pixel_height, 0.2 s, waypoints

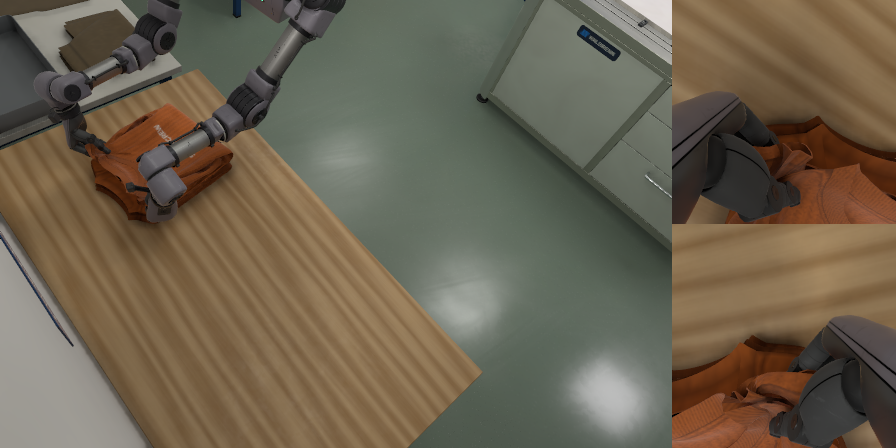R -481 1275 983, 83 52 -23, -54 84 -7, 5, tips 8 31 125, 21 50 126, 5 53 126, -11 52 123, -29 49 110. L -324 1273 845, -38 52 77, -3 -84 55, 3, tips 12 -35 125, 21 -52 126, 5 -54 126, -11 -50 123, -29 -50 109. Base. Camera 1362, 14 84 53, 99 -16 0

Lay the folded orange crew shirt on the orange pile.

R102153088500500500531t506481500i503530501m500528501r498527500l493534500 L148196090500500500535t503524500i503473500m500472500r497469501l494471501 B500500500
